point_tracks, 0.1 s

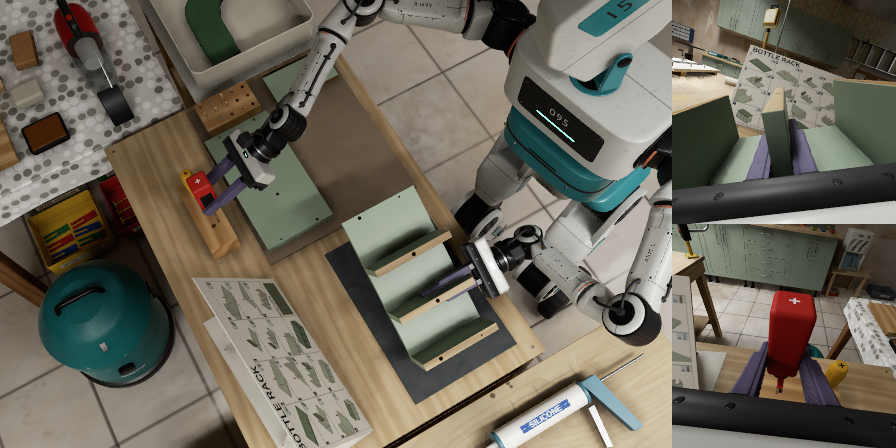R -285 -50 1570, -72 60 34, -49 -79 37, 42. L 200 160 1551, -87 47 -14, -46 -88 -8, 16. Base. Camera 1628, -5 -39 -92
0: (241.3, 165.0, 1.529)
1: (210.0, 211.0, 1.558)
2: (198.0, 188.9, 1.581)
10: (475.2, 271.0, 1.568)
11: (424.2, 290.4, 1.549)
12: (431.6, 304.9, 1.552)
base: (0.000, 0.000, 0.000)

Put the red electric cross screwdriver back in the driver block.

0: (241.8, 164.4, 1.528)
1: (209.3, 208.7, 1.559)
2: (199.3, 190.1, 1.578)
10: (476.4, 281.1, 1.587)
11: (427.5, 303.3, 1.571)
12: (432.2, 311.4, 1.567)
